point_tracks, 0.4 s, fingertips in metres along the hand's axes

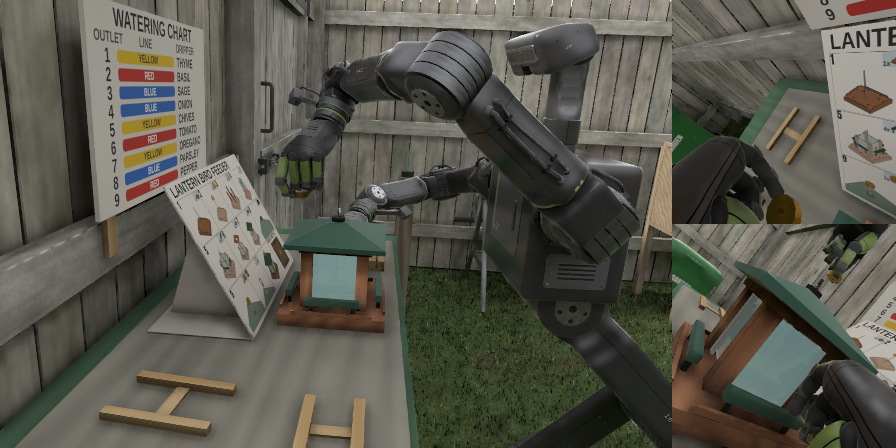R 14 86 1171, -27 92 -27, -33 -35 -87, 24, tips 16 19 107, 16 74 108, 6 43 74, -10 41 66, -21 39 60. L -63 -45 912, -4 96 27, 58 -19 79, 14, tips 17 -26 107, 18 -66 108, 6 -45 63, -10 -42 56, -22 -41 51. Base. Camera 1271, 4 -96 -26
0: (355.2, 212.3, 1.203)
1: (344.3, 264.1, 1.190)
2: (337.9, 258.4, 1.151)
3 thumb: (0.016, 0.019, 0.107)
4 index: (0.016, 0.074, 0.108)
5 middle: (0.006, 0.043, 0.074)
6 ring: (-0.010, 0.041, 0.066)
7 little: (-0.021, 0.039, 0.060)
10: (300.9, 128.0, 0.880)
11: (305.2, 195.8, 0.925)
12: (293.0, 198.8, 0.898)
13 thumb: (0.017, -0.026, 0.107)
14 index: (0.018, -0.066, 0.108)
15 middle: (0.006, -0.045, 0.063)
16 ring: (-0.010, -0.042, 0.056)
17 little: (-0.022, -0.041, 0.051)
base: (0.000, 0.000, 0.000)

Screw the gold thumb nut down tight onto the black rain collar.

0: (355.3, 212.3, 1.203)
1: (344.4, 264.1, 1.191)
2: (338.0, 258.3, 1.151)
3 thumb: (0.016, 0.020, 0.107)
4 index: (0.016, 0.075, 0.108)
7 little: (-0.021, 0.040, 0.060)
10: (325.6, 127.4, 0.928)
11: (325.0, 192.2, 0.969)
12: (321.5, 194.3, 0.951)
13 thumb: (0.017, -0.029, 0.105)
14 index: (0.019, -0.059, 0.106)
17 little: (-0.021, -0.041, 0.051)
